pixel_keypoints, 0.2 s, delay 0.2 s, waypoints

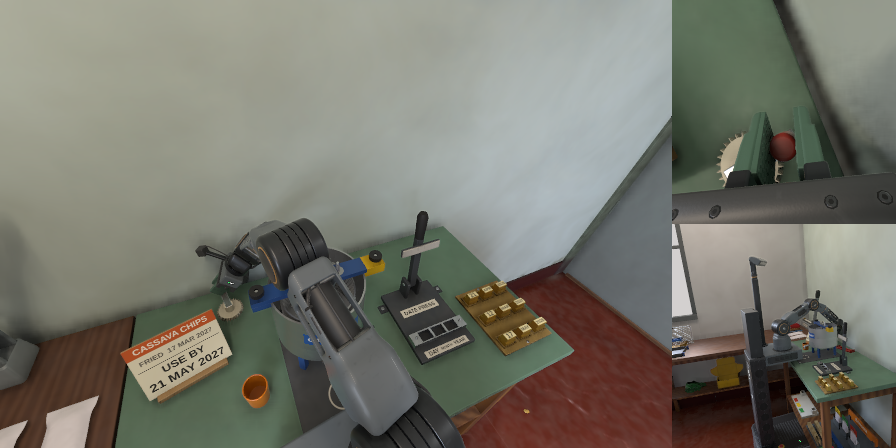R -352 187 846, -65 64 40, -15 -63 76, 19. Base. Head -27 40. Camera 749, 0 -77 -64

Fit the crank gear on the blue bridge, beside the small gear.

R402551484381590493382582476 B500500500 E502500
